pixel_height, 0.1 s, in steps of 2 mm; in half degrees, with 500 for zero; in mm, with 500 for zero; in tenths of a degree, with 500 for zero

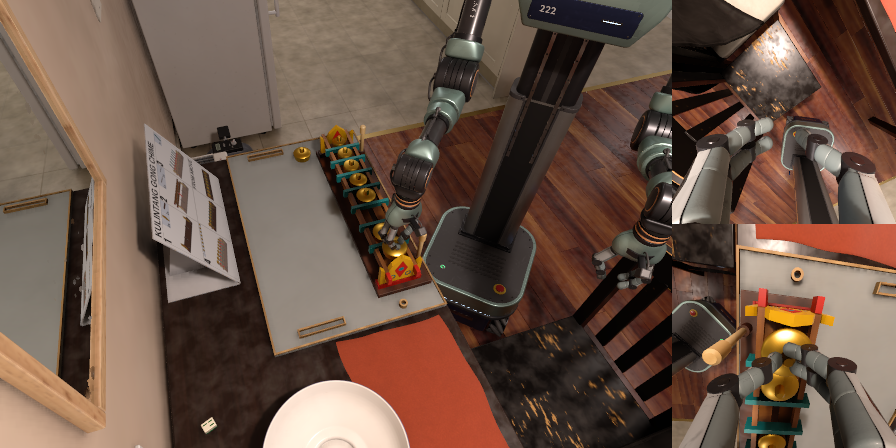R 155 907 687, -3 100 -1, -88 -4 -47, 3, tips 0 -9 145, 12 7 146, -12 13 146. L 604 833 532, 1 100 0, -93 1 38, 24, tips 0 21 145, 12 -20 147, -12 -20 146. Base. Camera 1800, 0 77 63, 100 0 0

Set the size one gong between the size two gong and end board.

R397242444500500500497t500512495i500495498m500487494 L612276483500500500501t500500500i500499500m500500500
